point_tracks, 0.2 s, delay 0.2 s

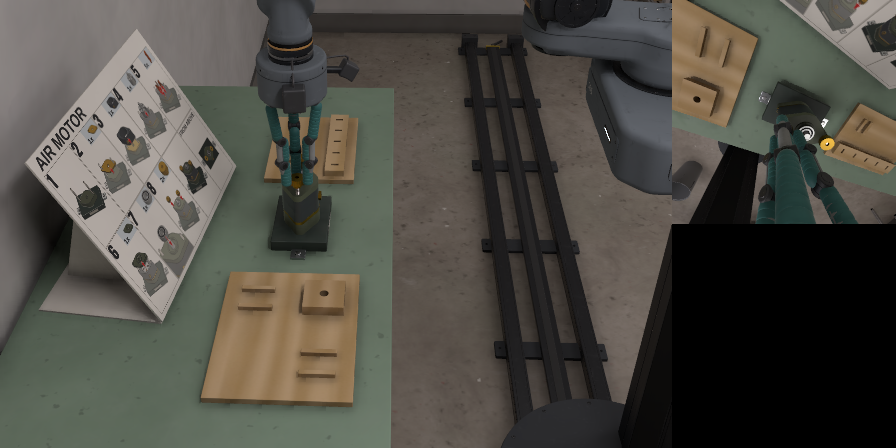R -60 -78 1369, 1 80 60, -90 -24 35, 22. Base. Camera 874, -2 -80 -60
0: (292.4, 103.4, 1.297)
1: (307.8, 175.4, 1.361)
2: (283.7, 169.3, 1.376)
base: (0.000, 0.000, 0.000)

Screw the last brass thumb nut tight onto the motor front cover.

0: (293.1, 109.3, 1.303)
1: (306.4, 180.1, 1.369)
2: (286.3, 175.0, 1.381)
